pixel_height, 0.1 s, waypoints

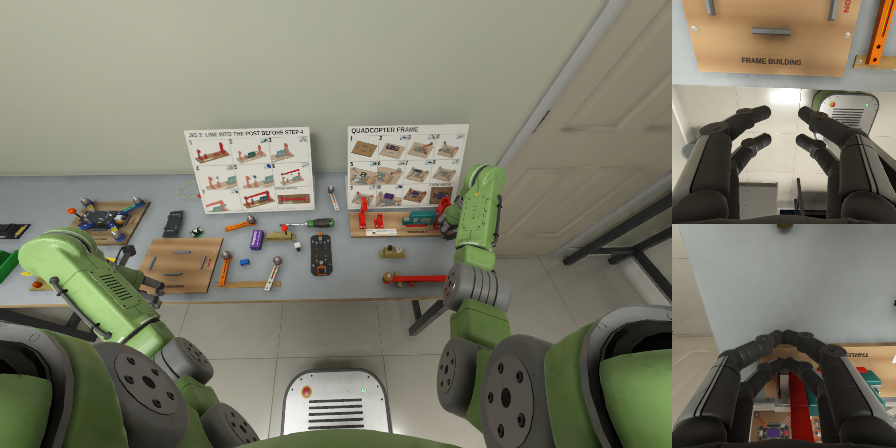R 385 690 467, 1 100 4, -100 1 -2, 0, tips 18 -7 147, 18 5 147, -18 7 147, -18 -5 147. L -499 637 218, 0 100 0, 100 0 3, 30, tips 18 23 147, 18 -23 147, -18 -23 147, -18 23 147. Base. Head -2 54. Camera 737, 0 81 59, 100 0 0

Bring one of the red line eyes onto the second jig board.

R446230047t500503498i500495497m500495498r500506498 L147298100500500500501t500500500i500500500m500500500r500500500 B500500501 E501500
